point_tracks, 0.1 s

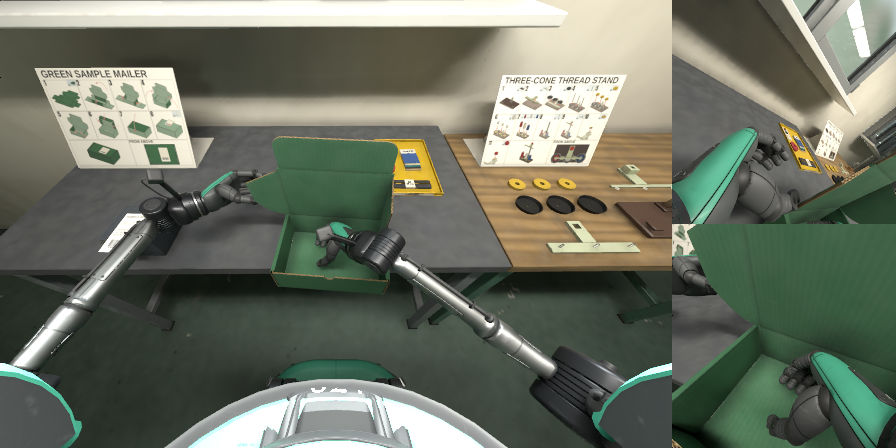R -39 71 568, -52 56 64, -5 -77 64, 44, tips 15 17 124, 21 76 125, 4 76 125, -12 74 121, -27 79 109. L -173 -83 543, 99 14 7, -8 81 -59, 41, tips 14 -20 124, 21 -75 125, 4 -76 125, -13 -76 122, -27 -78 109. Base. Head 0 47. Camera 1305, 0 -60 -80
0: (345.8, 224.5, 0.491)
1: (319.7, 262.2, 0.548)
2: (319.5, 240.8, 0.588)
3: (0.015, 0.017, 0.124)
4: (0.021, 0.076, 0.125)
5: (0.004, 0.076, 0.125)
6: (-0.012, 0.074, 0.121)
7: (-0.027, 0.079, 0.109)
10: (212.9, 181.0, 0.534)
11: (260.3, 198.1, 0.525)
12: (266.9, 180.1, 0.561)
13: (0.014, -0.020, 0.124)
14: (0.021, -0.075, 0.125)
15: (0.004, -0.076, 0.125)
16: (-0.013, -0.076, 0.122)
17: (-0.027, -0.078, 0.109)
base: (0.000, 0.000, 0.000)
head: (0.000, 0.819)

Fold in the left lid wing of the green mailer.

0: (345.6, 227.2, 0.500)
1: (319.8, 264.6, 0.554)
2: (319.6, 243.7, 0.596)
4: (0.021, 0.077, 0.125)
6: (-0.016, 0.084, 0.123)
10: (215.6, 187.4, 0.522)
11: (263.9, 205.6, 0.511)
12: (270.7, 186.1, 0.548)
13: (0.015, -0.018, 0.124)
14: (0.021, -0.075, 0.126)
15: (0.004, -0.075, 0.125)
head: (0.000, 0.818)
